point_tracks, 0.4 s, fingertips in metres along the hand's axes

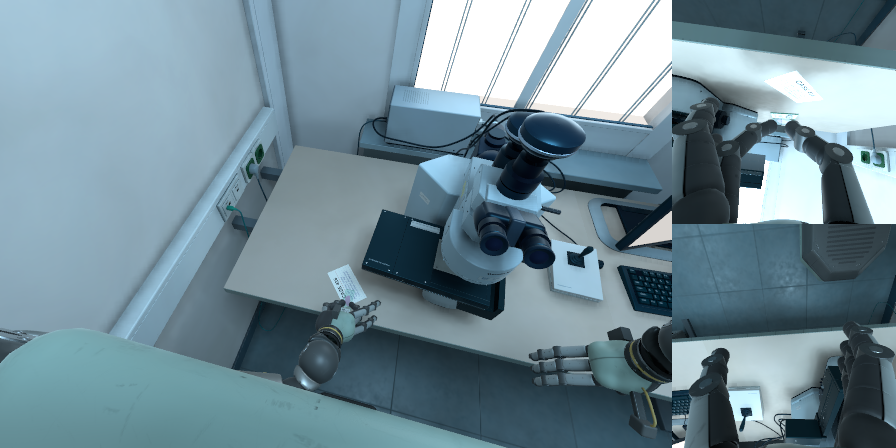R 462 292 561, 0 59 81, -97 -19 14, 126, tips 0 -75 145, 23 74 147, 0 74 147, -23 74 147. L 25 216 792, 25 -21 94, -96 -17 22, 8, tips 0 10 145, 23 -79 145, 0 -15 147, -23 -82 144. Camera 867, 0 -59 -81
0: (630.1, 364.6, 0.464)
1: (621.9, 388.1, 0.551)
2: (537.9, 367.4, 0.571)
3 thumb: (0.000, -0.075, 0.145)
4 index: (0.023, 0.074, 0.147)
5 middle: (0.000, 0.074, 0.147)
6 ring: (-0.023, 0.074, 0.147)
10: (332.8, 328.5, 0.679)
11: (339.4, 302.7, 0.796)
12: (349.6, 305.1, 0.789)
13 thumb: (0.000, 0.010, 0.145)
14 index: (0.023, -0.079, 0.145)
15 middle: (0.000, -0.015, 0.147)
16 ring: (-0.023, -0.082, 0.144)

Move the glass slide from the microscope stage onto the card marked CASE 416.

0: (629.9, 364.4, 0.464)
1: (621.7, 387.8, 0.551)
2: (537.7, 367.2, 0.572)
10: (345.1, 305.9, 0.745)
11: (342.2, 284.7, 0.862)
12: (349.0, 284.3, 0.861)
13 thumb: (0.000, 0.005, 0.142)
14 index: (0.023, -0.081, 0.143)
15 middle: (0.000, -0.007, 0.144)
16 ring: (-0.023, -0.082, 0.143)
